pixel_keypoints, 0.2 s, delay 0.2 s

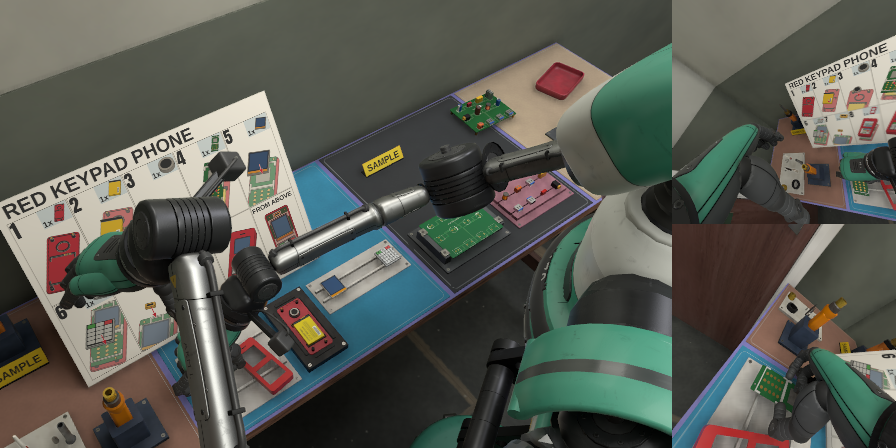R -192 248 1020, -1 64 77, -84 41 -35, 21, tips 16 21 107, 17 71 108, 6 44 69, -10 40 61, -21 40 55. L -220 85 723, -2 65 76, 91 32 -25, 96, tips 15 12 123, 21 -106 124, 4 -106 125, -13 -107 122, -28 -104 102. Base. Camera 956, 2 -65 -76

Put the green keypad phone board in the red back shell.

R397635508413690504398703509t500505498i501494498m500500495r500501496l500501497 L276509500 B500500500
